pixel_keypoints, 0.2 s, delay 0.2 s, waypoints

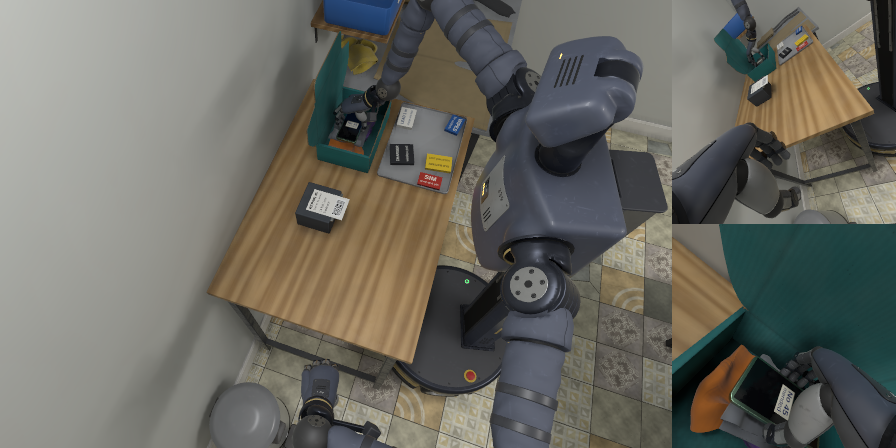R 51 -332 1468, 0 46 89, -95 -29 15, 65, tips 14 6 124, 21 86 125, 4 86 125, -13 85 122, -28 88 110. L -15 365 964, 1 46 89, -8 88 -46, 38, tips 15 -20 125, 21 -73 125, 4 -73 126, -13 -73 121, -28 -76 109. Base. Camera 1217, -1 -46 -89

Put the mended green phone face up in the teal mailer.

R515317504524358505504351503t501522498i500489500m500494499r500498500l500501499 L491732500491766499494720502i500500500m500500500r500500500l500500500 B500500500
